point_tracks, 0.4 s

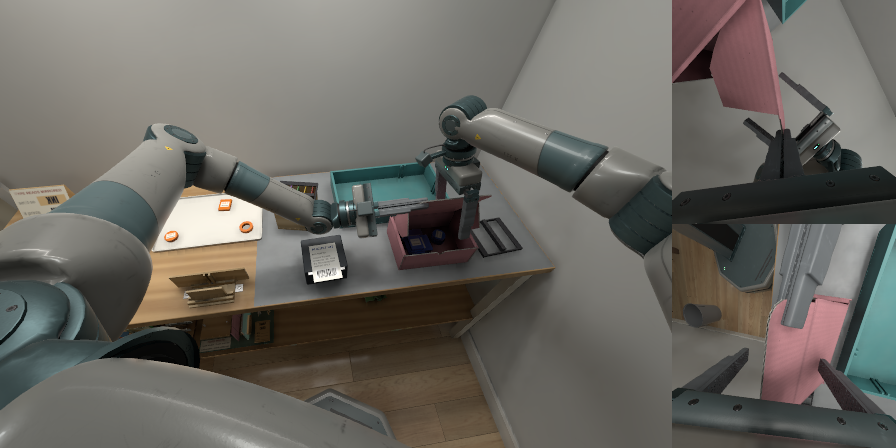R 301 -19 712, 18 74 64, -13 -63 77, 128. L 211 -49 666, 99 -13 -11, -11 -99 13, 2. Base. Head 21 51. Camera 730, 0 -62 -78
0: (454.8, 176.4, 0.635)
1: (464.0, 234.4, 0.656)
2: (438.4, 199.7, 0.769)
10: (372.3, 209.2, 0.679)
11: (420.9, 198.4, 0.667)
12: (422.3, 207.1, 0.664)
base: (0.000, 0.000, 0.000)
head: (0.369, 0.896)

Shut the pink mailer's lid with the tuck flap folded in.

0: (454.6, 177.8, 0.635)
1: (463.9, 235.8, 0.656)
2: (438.3, 200.8, 0.769)
10: (372.4, 212.2, 0.679)
11: (421.7, 203.7, 0.664)
12: (422.2, 211.9, 0.666)
head: (0.367, 0.896)
